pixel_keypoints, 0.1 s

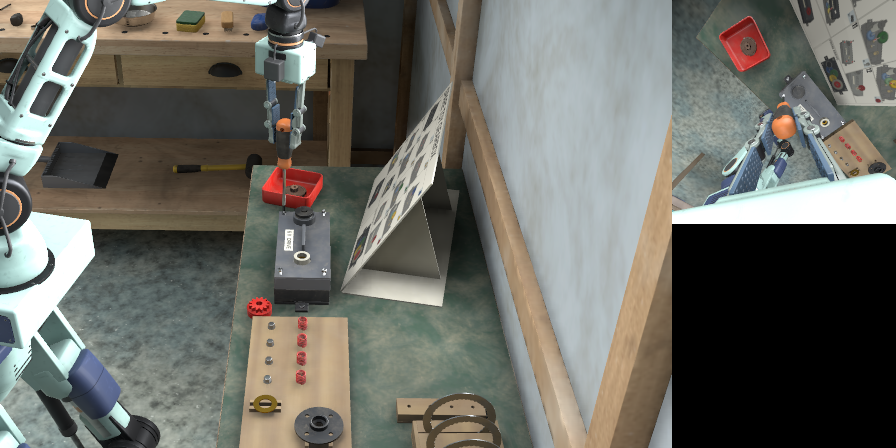R -97 -171 1687, -4 83 55, 89 28 -36, 32. Base. Camera 1051, 3 -83 -56

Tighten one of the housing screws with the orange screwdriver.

R449277500436364494459364506 B500500500
